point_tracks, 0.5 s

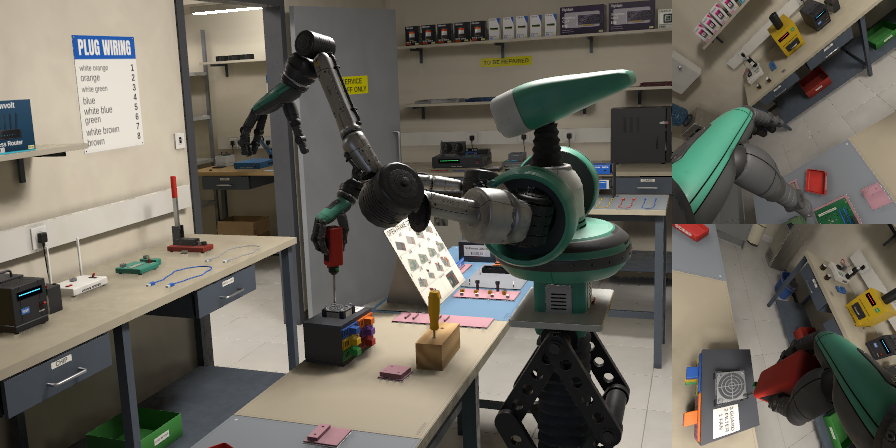R -8 67 2272, 6 98 17, -90 13 -42, 35, tips 13 21 124, 23 70 125, 5 72 125, -12 64 122, -28 67 109. L -118 -151 1665, 6 98 18, 92 2 -40, 96, tips 15 12 123, 21 -106 124, 4 -106 125, -13 -107 122, -28 -104 102. Base. Camera 763, -6 -98 -18
0: (329.4, 204.1, 2.252)
1: (341.1, 245.9, 2.284)
2: (323.0, 248.7, 2.261)
3: (0.013, 0.021, 0.124)
4: (0.023, 0.070, 0.125)
5: (0.005, 0.072, 0.125)
6: (-0.012, 0.064, 0.122)
7: (-0.028, 0.067, 0.109)
10: (272.1, 87.2, 1.643)
11: (302.4, 147.1, 1.641)
12: (251.1, 148.1, 1.688)
13: (0.015, 0.012, 0.123)
14: (0.021, -0.106, 0.124)
15: (0.004, -0.106, 0.125)
16: (-0.013, -0.107, 0.122)
17: (-0.028, -0.104, 0.102)
base: (0.000, 0.000, 0.000)

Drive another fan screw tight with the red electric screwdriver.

0: (329.2, 203.9, 2.251)
1: (338.5, 246.0, 2.281)
2: (325.4, 248.1, 2.264)
3: (0.025, 0.077, 0.094)
4: (0.020, 0.037, 0.110)
5: (0.005, 0.050, 0.115)
6: (-0.011, 0.060, 0.120)
10: (272.0, 87.2, 1.644)
11: (302.3, 147.2, 1.642)
12: (251.0, 148.1, 1.688)
